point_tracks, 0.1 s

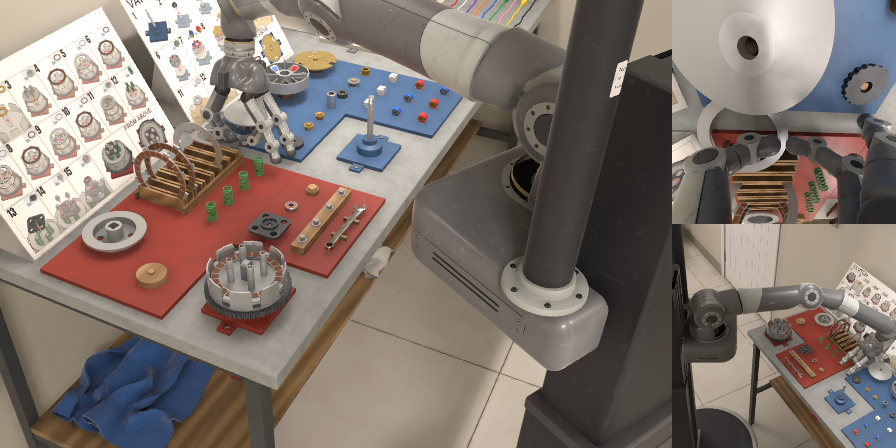R -195 -162 1558, -6 92 39, 91 22 -36, 5, tips 0 -16 158, 30 102 173, 0 12 160, -30 102 173. Base. Camera 862, 1 -79 -61
0: (237.8, 82.3, 1.511)
1: (231.5, 140.7, 1.563)
2: (242.3, 142.9, 1.554)
3: (0.000, -0.016, 0.158)
4: (0.030, 0.102, 0.173)
5: (0.000, 0.012, 0.160)
6: (-0.030, 0.102, 0.173)
base: (0.000, 0.000, 0.000)

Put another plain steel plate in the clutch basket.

0: (235.9, 81.4, 1.506)
1: (231.2, 140.5, 1.556)
2: (240.1, 142.1, 1.550)
3: (0.000, -0.012, 0.156)
5: (0.000, 0.008, 0.158)
6: (-0.030, 0.101, 0.173)
base: (0.000, 0.000, -0.001)
